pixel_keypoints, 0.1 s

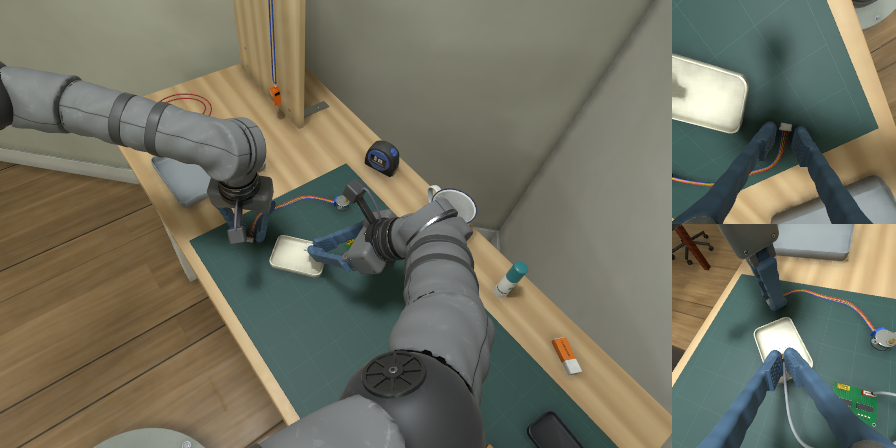R -30 46 772, -66 13 74, 47 -70 54, 2. L -165 15 833, -6 49 87, -99 -12 0, 21. Camera 1496, 7 -58 -81

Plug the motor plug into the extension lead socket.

R530527501480541502484532499 L407463505407511504422514504
